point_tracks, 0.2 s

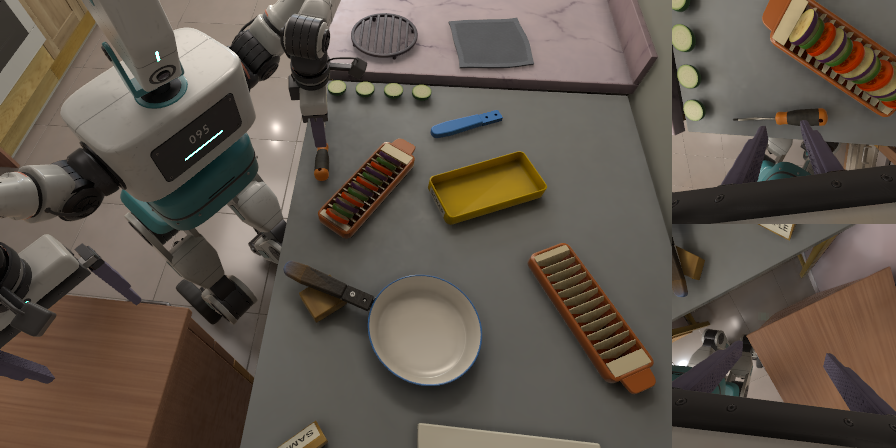R -334 146 585, 5 50 86, -66 67 -35, 128. L -34 -203 938, 5 38 93, 4 93 -38, 52. Base. Camera 798, -4 -50 -86
0: (29.1, 300.7, 0.481)
1: (132.5, 292.0, 0.611)
2: (37.9, 375.0, 0.559)
10: (313.7, 92.5, 0.827)
11: (319.6, 143.1, 0.924)
12: (318.7, 115.0, 0.951)
base: (0.000, 0.000, 0.000)

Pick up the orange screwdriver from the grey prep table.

0: (29.0, 300.8, 0.481)
1: (132.4, 292.2, 0.611)
2: (37.8, 375.2, 0.559)
10: (314.4, 91.2, 0.833)
11: (321.6, 141.1, 0.931)
12: (317.0, 113.4, 0.957)
